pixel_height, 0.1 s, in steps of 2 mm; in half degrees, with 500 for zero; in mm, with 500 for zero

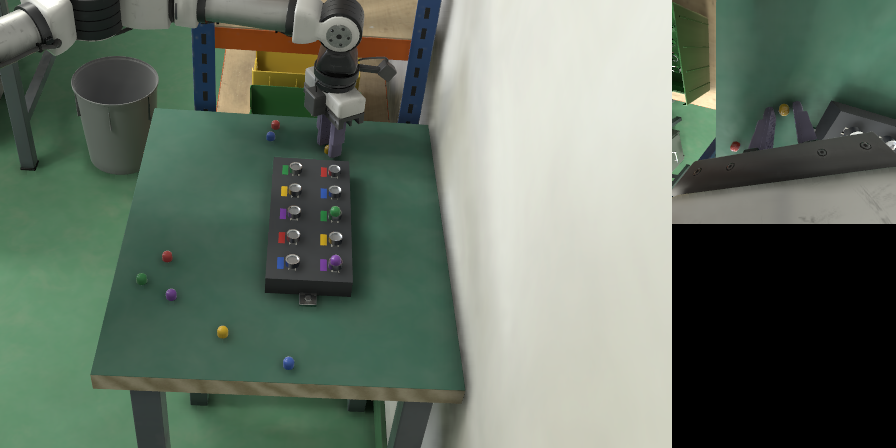R 62 883 1115, 0 100 0, 51 0 -86, 26. Camera 1701, 6 69 72, 100 -8 0

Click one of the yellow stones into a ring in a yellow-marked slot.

R328142409500500500474
